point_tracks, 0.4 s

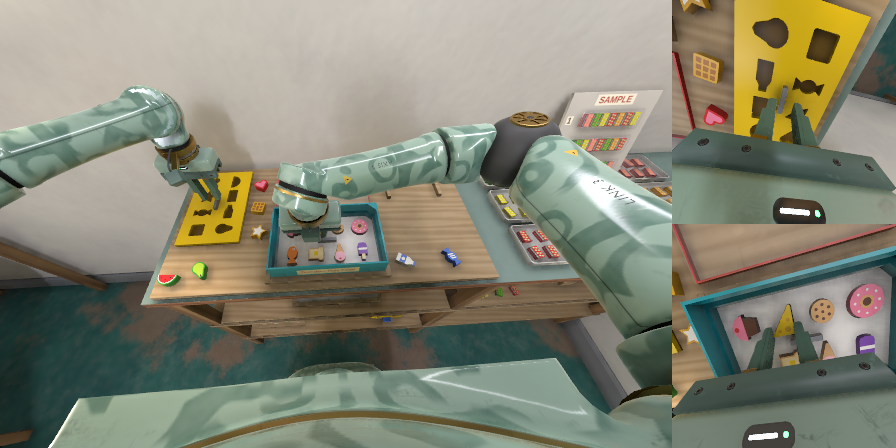R -49 19 516, -1 33 94, 100 -6 3, 28. L -314 -74 560, 0 56 83, -100 5 -4, 22. Base. Camera 487, 0 -56 -83
0: (308.6, 211.3, 0.403)
1: (303.3, 231.7, 0.515)
2: (324.2, 230.6, 0.517)
10: (182.2, 154.0, 0.461)
11: (200.6, 193.7, 0.559)
12: (217.7, 192.8, 0.561)
base: (0.000, 0.000, 0.000)

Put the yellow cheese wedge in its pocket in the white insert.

0: (308.8, 212.5, 0.407)
1: (304.5, 232.5, 0.520)
2: (323.1, 231.4, 0.521)
10: (182.4, 153.9, 0.461)
11: (200.7, 193.7, 0.559)
12: (217.8, 192.8, 0.561)
